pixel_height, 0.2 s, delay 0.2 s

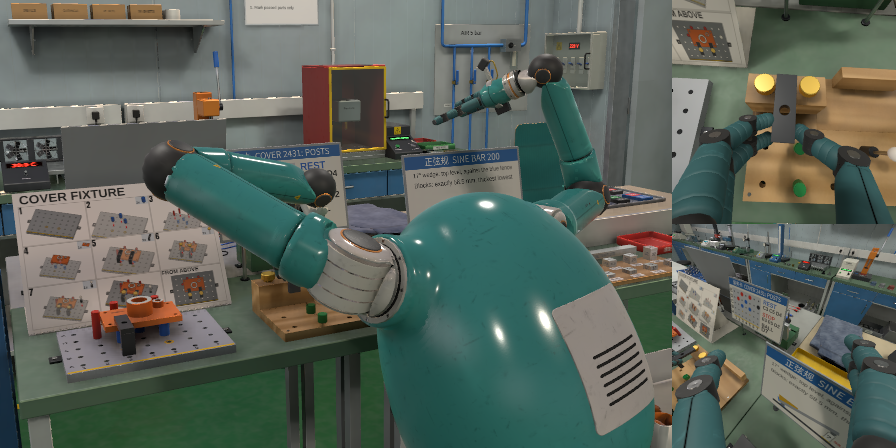R 264 143 1712, -77 41 49, 49 -11 86, 126, tips 0 -75 146, 12 74 147, -12 74 147. L -95 435 1460, -24 82 52, 91 0 42, 18, tips 0 17 145, 12 -18 146, -12 -18 146. Base. Camera 547, 0 23 97, 100 1 0

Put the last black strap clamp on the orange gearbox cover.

R450113403500500500500 L250279110499500500485t500480491i500516494m500516494 B500500500
